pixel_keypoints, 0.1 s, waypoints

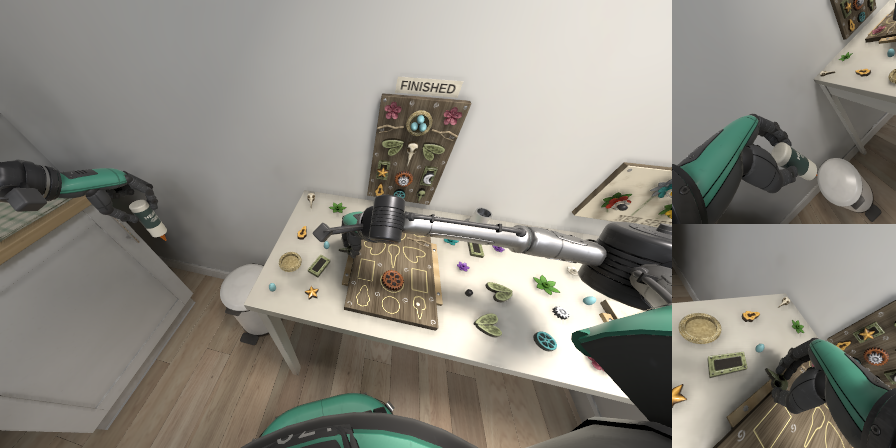R 38 59 560, -2 70 71, -23 -70 68, 19, tips 15 30 124, 23 64 125, 6 63 125, -10 41 61, -22 40 56. L -443 -31 509, 7 57 82, -47 75 -47, 28, tips 16 -25 124, 24 -68 125, 6 -68 125, -10 -43 56, -22 -42 51. Base. Head -12 42. Camera 497, 1 -69 -72

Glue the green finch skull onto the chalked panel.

R531491465527550479523539461t501504499i500497500m500499499r500500500l500500500 L255418499299486506312470493t501491498i499504499m500504499r500500500l501501501 B500500500 E500499
